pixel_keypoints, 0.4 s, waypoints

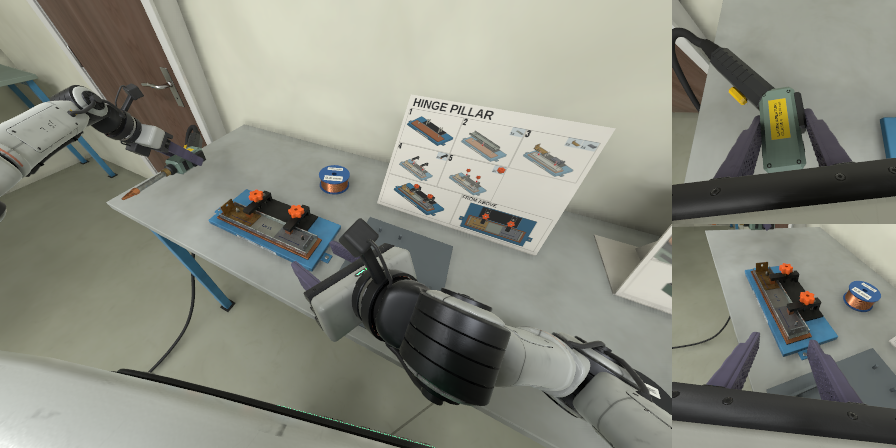R -32 61 396, -46 -10 88, 82 -42 38, 68. L -454 -201 696, 20 12 97, 95 23 -23, 56. Base. Head 12 48. Camera 1334, 0 -67 -74

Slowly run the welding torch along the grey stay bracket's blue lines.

R518584498 L313369486361399491344394487 B500500500 E500500
